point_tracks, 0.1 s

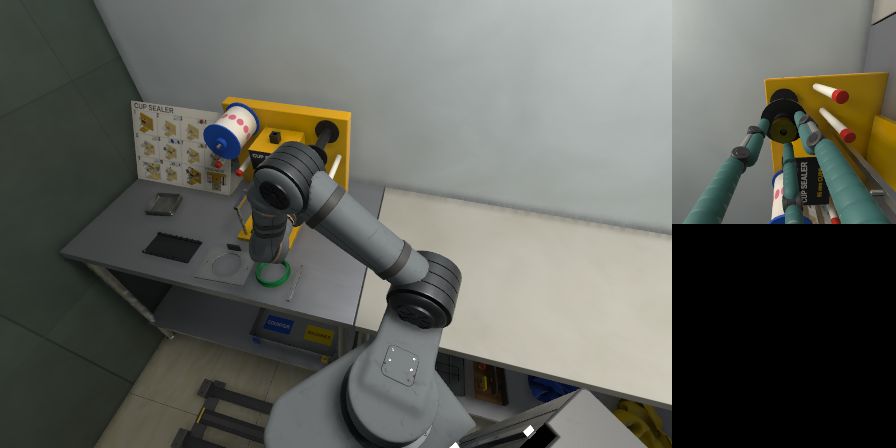R -73 -168 843, 25 -72 64, 61 63 47, 45. Base. Head -31 48. Camera 804, 0 -66 -75
0: (294.8, 191.5, 0.766)
1: (301.4, 155.1, 0.828)
2: (316.5, 171.8, 0.859)
base: (0.000, 0.000, 0.000)
head: (-0.536, 0.846)

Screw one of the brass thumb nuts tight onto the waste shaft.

0: (295.0, 191.6, 0.766)
1: (298.8, 158.2, 0.838)
2: (319.5, 168.8, 0.848)
